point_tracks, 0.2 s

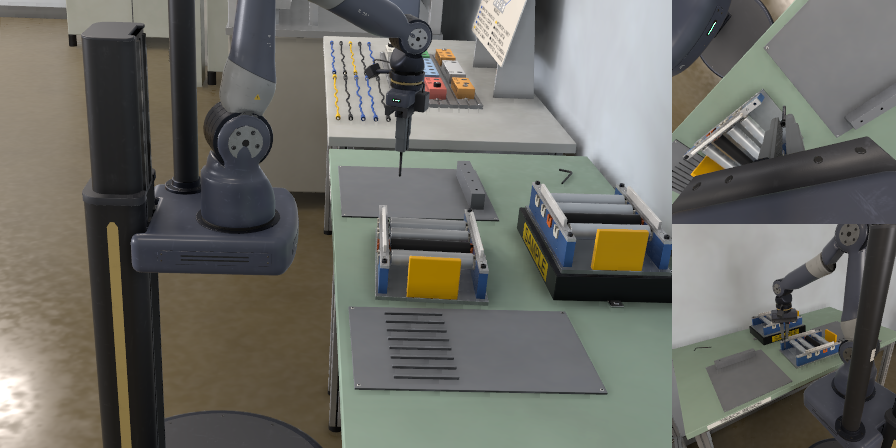R 134 -162 1837, -4 91 41, 38 -36 85, 8. Base. Camera 756, 4 -92 -40
0: (405.3, 85.9, 1.788)
1: (398.9, 145.5, 1.825)
2: (403.4, 141.5, 1.849)
base: (0.000, 0.000, 0.000)

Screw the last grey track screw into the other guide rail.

0: (394.7, 91.1, 1.754)
1: (390.2, 151.4, 1.792)
2: (391.1, 148.2, 1.811)
